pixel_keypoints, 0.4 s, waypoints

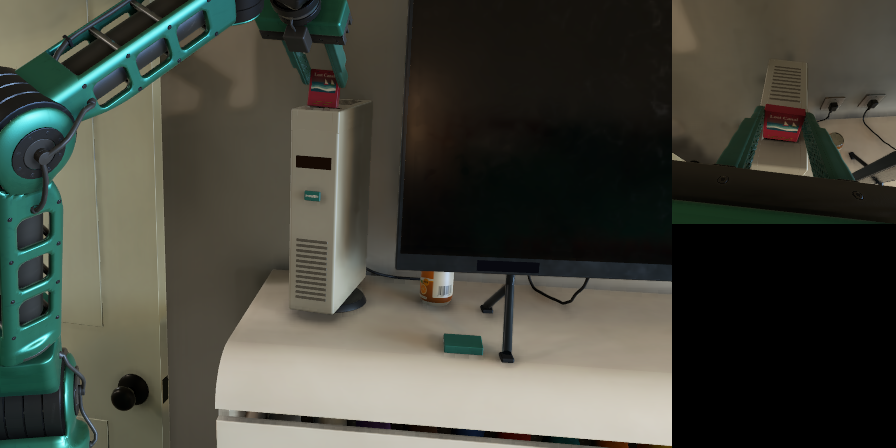R -19 -238 1226, 19 40 89, 95 14 -27, 49. Camera 478, 3 -97 -25

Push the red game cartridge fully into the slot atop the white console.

R473211501473277501508282503
